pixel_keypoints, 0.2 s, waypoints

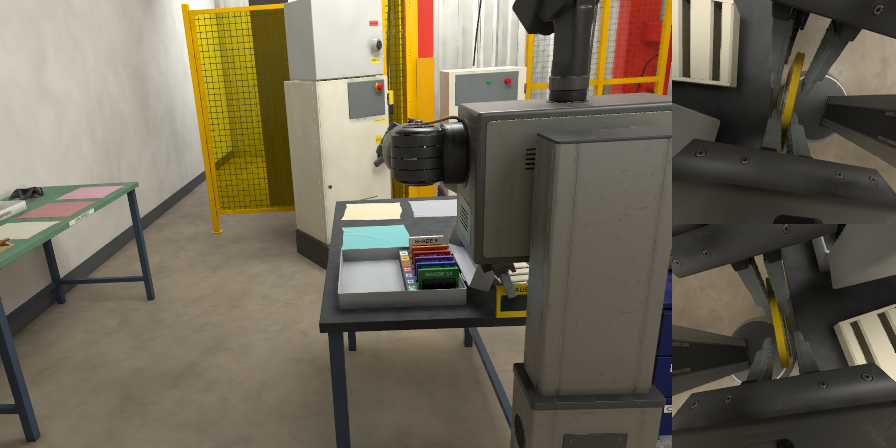R 485 165 1273, -52 81 28, 4 -31 95, 28. L 433 167 1275, 40 88 27, -4 31 -95, 9. Base. Camera 662, -6 -95 -31

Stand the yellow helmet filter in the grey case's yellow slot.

R732534498705597497698586497 L644536502661600505659595499 B500500499
